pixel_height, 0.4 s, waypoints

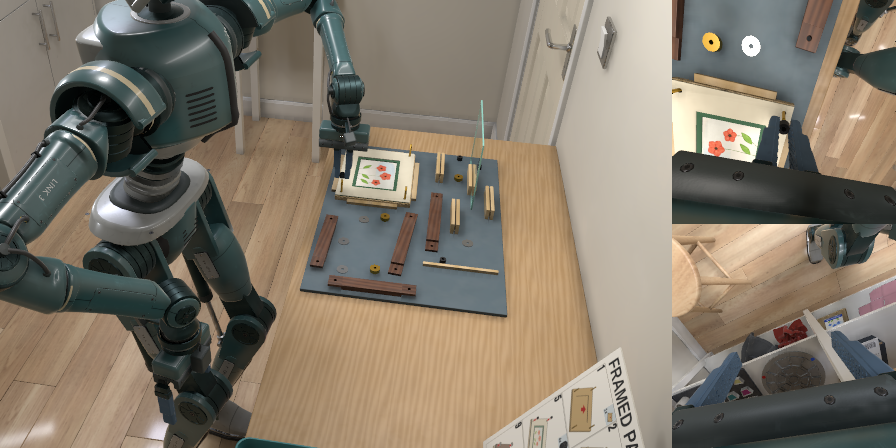R -221 987 789, 0 100 -1, 34 1 94, 110. L 49 922 1383, -1 100 -5, -99 0 14, 13. Base. Camera 1003, 2 61 79, 100 -4 0

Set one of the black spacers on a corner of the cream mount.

R187389016 L341175070500500500487 B500500500
